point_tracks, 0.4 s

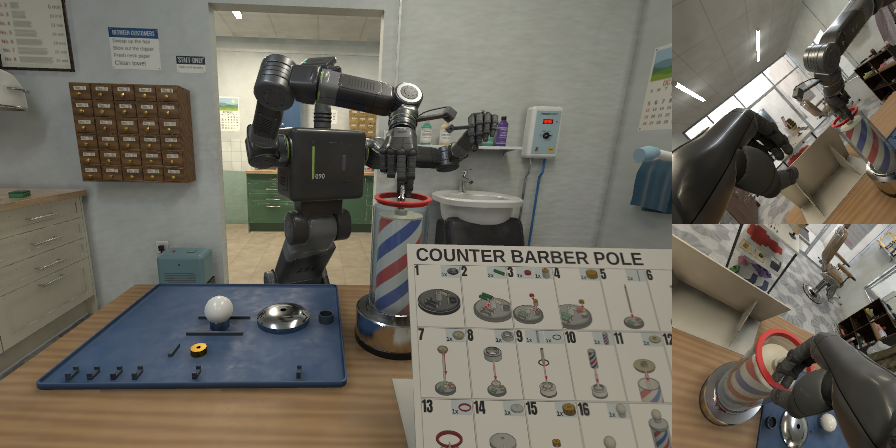R 146 -72 700, -3 98 18, -22 17 -96, 4, tips 15 35 125, 23 54 125, 6 54 125, -10 42 56, -22 42 51. L 387 -224 911, -25 83 -49, 34 55 76, 16, tips 15 -31 124, 21 -62 125, 4 -62 126, -12 -62 122, -28 -65 109. Base. Camera 397, 2 -98 -22
0: (407.4, 131.5, 0.678)
1: (403.5, 189.0, 0.712)
2: (403.2, 189.9, 0.688)
3: (0.015, 0.035, 0.125)
4: (0.023, 0.054, 0.125)
5: (0.006, 0.054, 0.125)
6: (-0.010, 0.042, 0.056)
7: (-0.022, 0.042, 0.051)
10: (475.7, 113.8, 0.970)
11: (474.0, 147.4, 0.925)
12: (473.8, 137.9, 0.898)
13: (0.015, -0.031, 0.124)
14: (0.021, -0.062, 0.125)
15: (0.004, -0.062, 0.126)
16: (-0.012, -0.062, 0.122)
17: (-0.028, -0.065, 0.109)
base: (0.000, 0.000, 0.000)

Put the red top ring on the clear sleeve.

0: (407.3, 132.6, 0.678)
1: (403.4, 190.1, 0.710)
2: (403.2, 190.8, 0.690)
3: (0.016, 0.051, 0.120)
4: (0.022, 0.047, 0.123)
5: (0.006, 0.046, 0.122)
6: (-0.011, 0.043, 0.056)
10: (476.0, 113.9, 0.970)
11: (474.3, 147.4, 0.925)
12: (474.1, 138.0, 0.898)
14: (0.021, -0.063, 0.126)
15: (0.004, -0.063, 0.126)
